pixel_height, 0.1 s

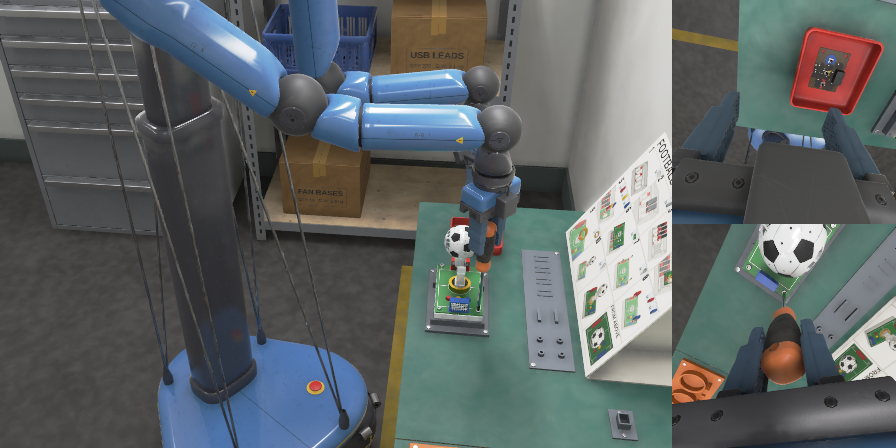R 236 840 1064, 0 100 0, 79 0 61, 33. L 267 929 1393, 1 100 0, -15 0 -99, 84. Base. Camera 1045, -2 60 80, 100 3 0

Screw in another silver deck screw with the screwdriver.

R485243199500559499467 L472179116500500500500 B500500500
